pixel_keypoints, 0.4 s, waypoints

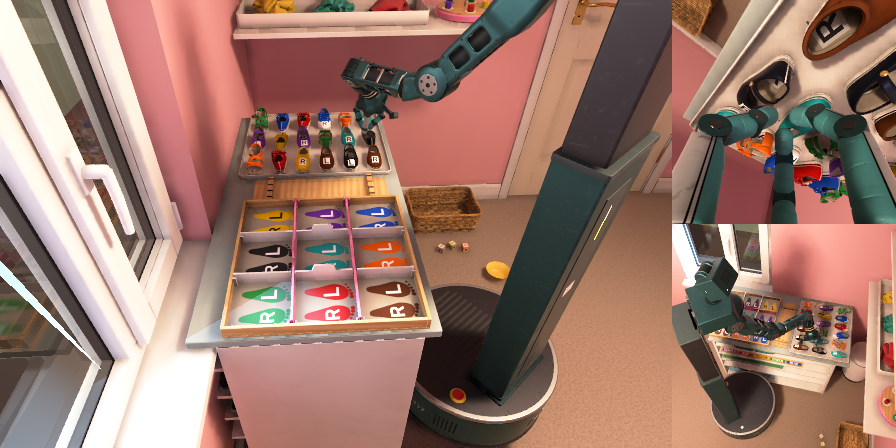R 99 -325 1424, -10 51 86, -96 19 -23, 14, tips 0 -15 152, 13 8 152, -13 8 152. Base. Camera 758, -1 -76 -65

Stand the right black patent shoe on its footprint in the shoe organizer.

R535329518535365518523369516t500500500i500500500m499501501 B500500500
